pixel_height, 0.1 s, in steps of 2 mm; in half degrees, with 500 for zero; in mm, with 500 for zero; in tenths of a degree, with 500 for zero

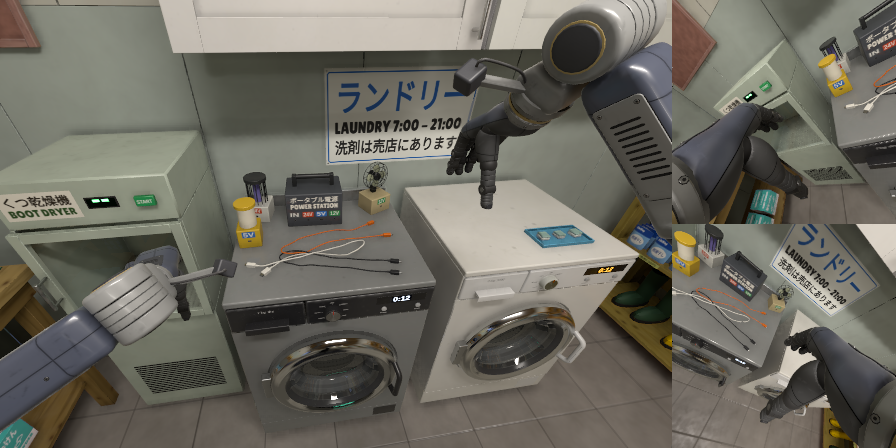R 218 216 430, 0 100 0, -8 0 100, 96, tips 15 -12 123, 21 106 124, 4 106 125, -13 107 122, -28 104 102. L -295 408 384, -16 93 33, 43 37 -82, 96, tips 15 12 123, 20 -106 124, 4 -98 126, -13 -102 122, -28 -103 103. Base. Camera 1461, 0 57 82, 100 0 0

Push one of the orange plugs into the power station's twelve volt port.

R468182622500500500500 L179285527500500500476i496500500m501553459r502560463l506557488
